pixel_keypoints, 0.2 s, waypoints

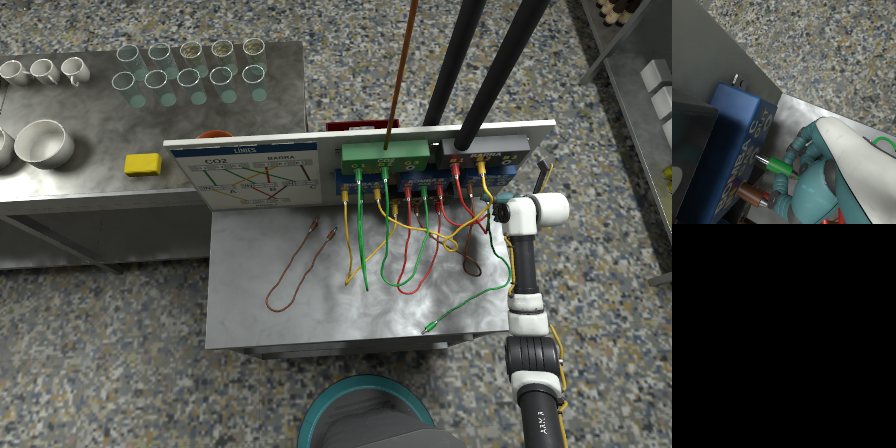R 388 -65 1085, -69 -17 70, 70 11 71, 4, tips 19 33 106, 18 58 107, 6 45 62, -10 44 56, -23 42 51. Base. Camera 2003, -1 -36 -93

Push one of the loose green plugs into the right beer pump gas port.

R691468501643458504646460498t502510496i502490494m500500499r500500499l500500500 B500500500
